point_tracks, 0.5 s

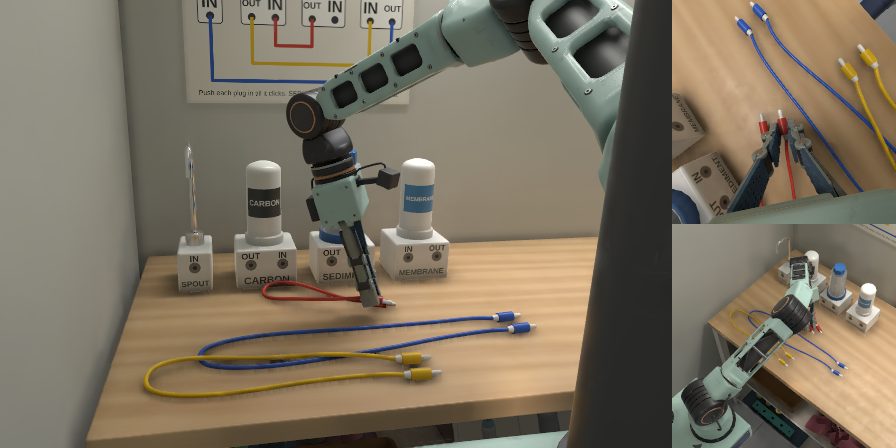R 51 102 879, 28 93 22, -17 28 -95, 14. Camera 382, 2 -96 -27
0: (346.7, 216.2, 0.853)
1: (369.4, 285.0, 0.895)
2: (366.9, 293.5, 0.864)

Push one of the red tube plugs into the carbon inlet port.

0: (322.5, 194.9, 0.820)
1: (341.2, 262.7, 0.879)
2: (347.5, 267.0, 0.862)
